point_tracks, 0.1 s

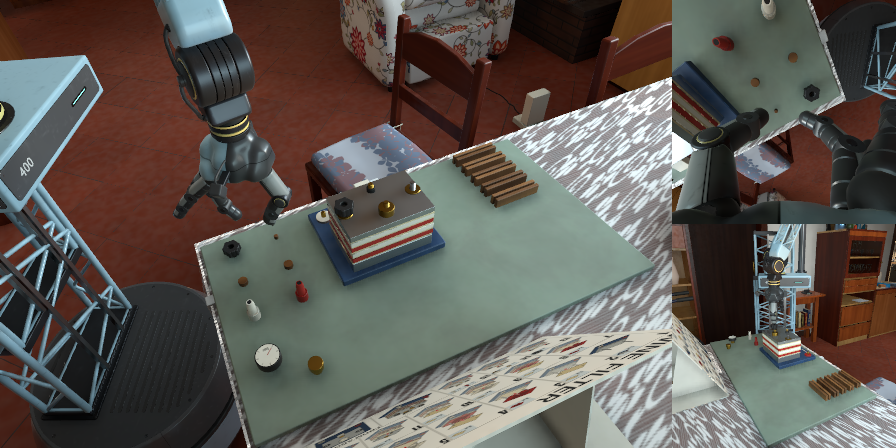R -151 -21 830, 4 67 74, -98 -12 17, 41, tips 0 -33 176, 30 122 159, 0 31 178, -30 122 159. Base. Camera 709, -9 -68 -73
0: (237.4, 159.1, 0.742)
1: (266.8, 213.2, 0.825)
2: (234.5, 209.3, 0.835)
3: (0.000, -0.033, 0.176)
4: (0.030, 0.122, 0.159)
5: (0.000, 0.031, 0.178)
6: (-0.030, 0.122, 0.159)
base: (0.000, 0.000, 0.000)

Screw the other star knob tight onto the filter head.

0: (212.1, 170.4, 0.764)
1: (243.2, 221.8, 0.849)
2: (211.0, 218.2, 0.857)
3: (0.000, -0.034, 0.176)
4: (0.030, 0.125, 0.158)
5: (0.000, 0.032, 0.178)
6: (-0.030, 0.124, 0.157)
